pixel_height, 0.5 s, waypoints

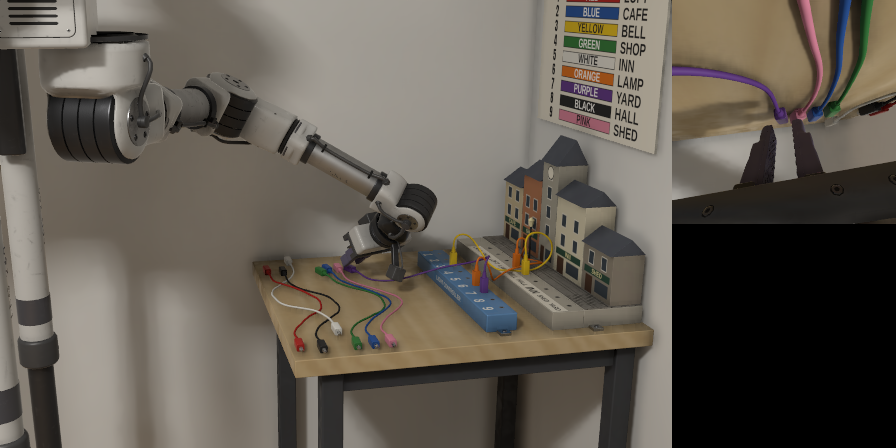R 32 489 1599, -45 60 66, -82 1 -57, 19. Base. Camera 517, 0 25 97, 100 0 0

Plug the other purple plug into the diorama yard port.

R351265013499504499500 B501501500
